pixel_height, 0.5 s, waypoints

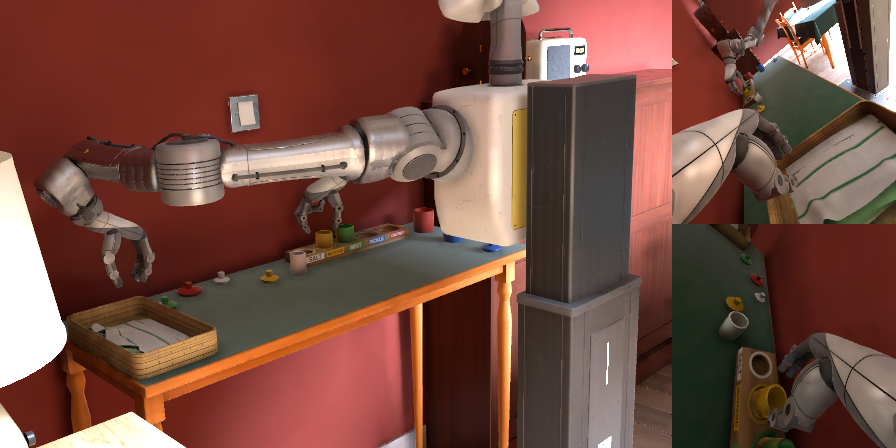R -62 511 2026, -3 98 21, -99 -1 -12, 56, tips 13 15 134, 25 87 136, 7 87 136, -11 44 71. L -431 469 1514, 0 100 0, -75 0 -66, 31, tips 15 -27 134, 25 -75 135, 6 -75 135, -11 -76 132. Base. Camera 596, -1 24 97, 100 4 0

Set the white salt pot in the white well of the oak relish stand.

R297243077496500498501t500499500i500500500m500500499r500500499 L128277126500500500501t500500500i500501500m500501500r500501500 B500500500
